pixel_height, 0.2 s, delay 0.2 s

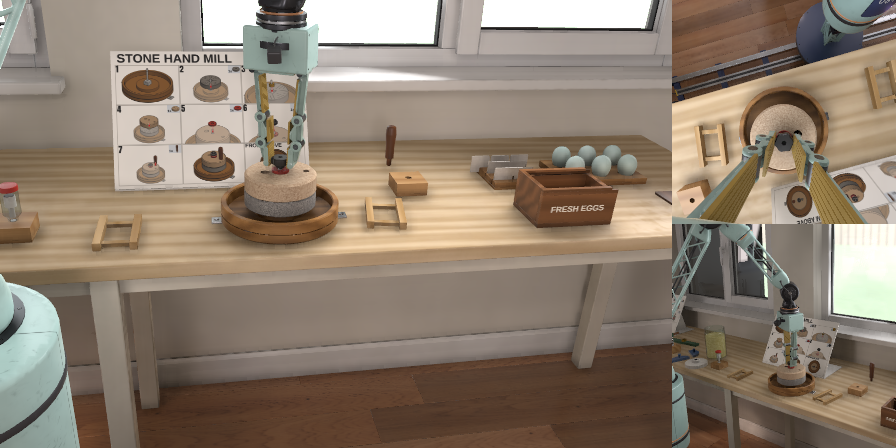R -88 446 1229, 0 100 0, -97 0 23, 33. Base. Camera 586, 2 43 90, 100 -4 0

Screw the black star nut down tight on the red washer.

R279152139500576500492 B500500500
